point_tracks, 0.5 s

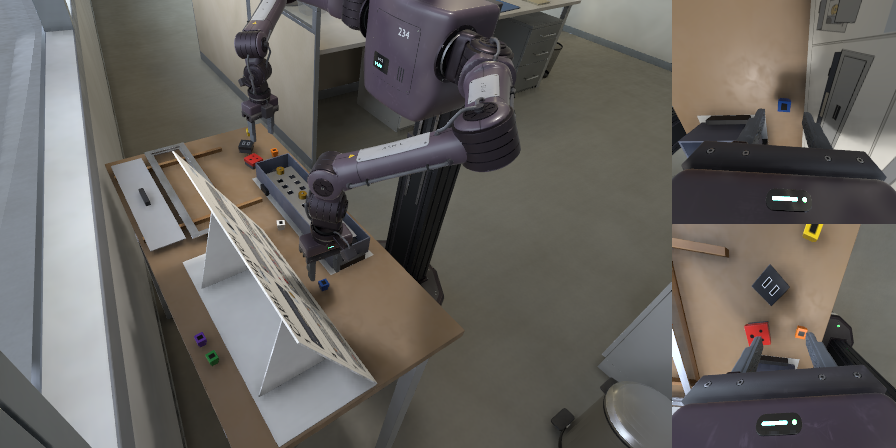R -241 -294 1366, -6 72 69, 68 -47 56, 62. L -28 111 994, -6 72 69, -89 28 -36, 54. Base. Camera 830, 6 -73 -69
0: (258.8, 98.6, 1.283)
1: (251.1, 137.2, 1.343)
2: (270.7, 128.3, 1.389)
10: (325.3, 234.3, 0.911)
11: (309.0, 274.8, 0.981)
12: (337.0, 264.8, 1.008)
base: (0.000, 0.000, 0.000)

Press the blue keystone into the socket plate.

0: (258.8, 98.5, 1.283)
1: (251.1, 137.2, 1.343)
2: (270.7, 128.3, 1.389)
10: (325.3, 237.8, 0.918)
11: (308.8, 277.9, 0.987)
12: (336.7, 268.2, 1.014)
